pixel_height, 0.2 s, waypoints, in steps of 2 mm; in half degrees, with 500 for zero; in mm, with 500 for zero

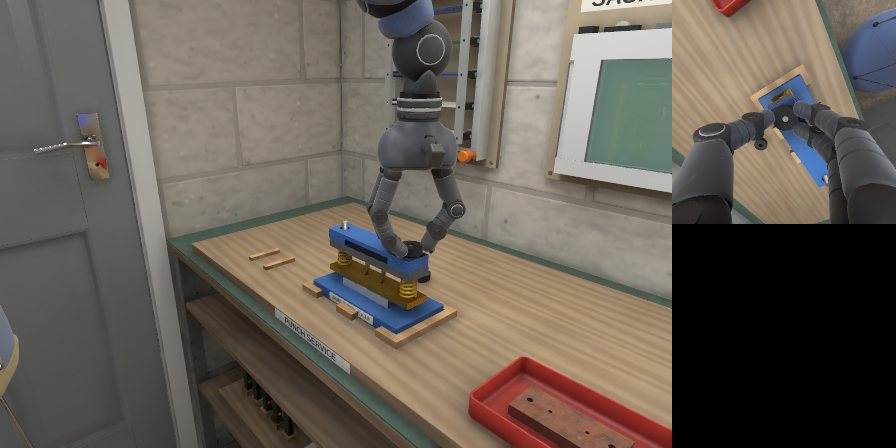R 110 248 620, -1 100 0, -100 -1 -7, 23, tips 0 -24 176, 15 21 178, -15 23 178. Camera 1170, -1 34 94, 100 2 0

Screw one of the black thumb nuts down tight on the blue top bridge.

R410238461499550500486t500511497i500491497m500491497
